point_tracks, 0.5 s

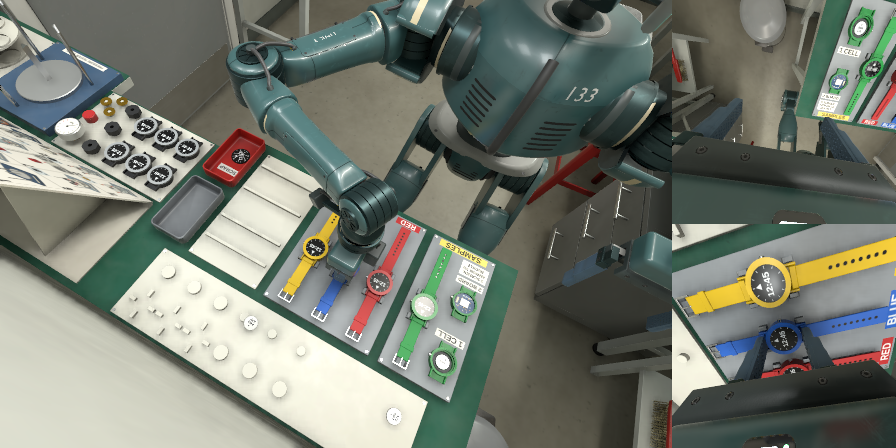R 22 73 643, -10 46 88, 49 -75 44, 49. L 387 105 486, -9 46 88, -85 -49 17, 110. Base. Camera 622, 9 -46 -88
0: (357.1, 234.5, 0.537)
1: (338.0, 277.8, 0.628)
2: (355.7, 247.7, 0.659)
10: (699.7, 268.9, 0.380)
11: (567.4, 274.6, 0.497)
12: (659.9, 323.8, 0.475)
base: (0.000, 0.000, 0.000)

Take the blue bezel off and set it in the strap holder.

0: (357.9, 233.5, 0.543)
1: (339.9, 274.7, 0.634)
2: (353.6, 251.6, 0.660)
10: (699.6, 268.9, 0.380)
11: (567.3, 274.7, 0.497)
12: (659.8, 323.8, 0.475)
